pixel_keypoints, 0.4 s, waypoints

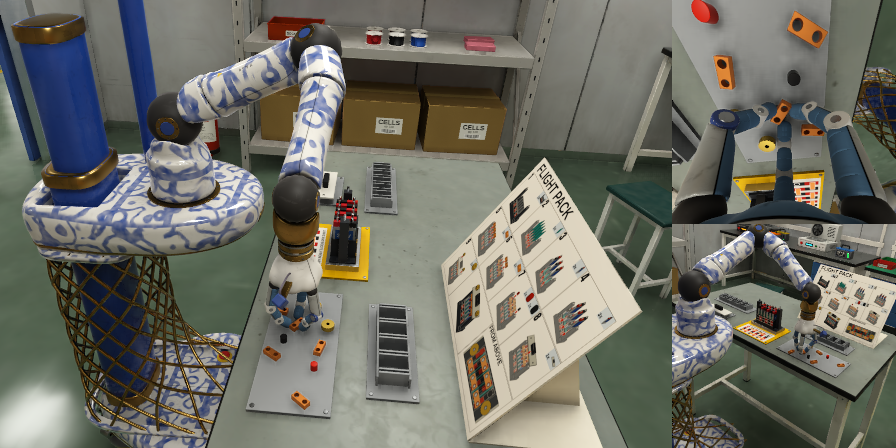R -73 173 934, -4 85 53, -74 -38 56, 17, tips 0 -18 146, 13 8 146, -13 8 146. Base. Camera 658, 4 -85 -53

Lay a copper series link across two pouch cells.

R459549490463633495456625486t500505499i498499499m501498498 B500500500
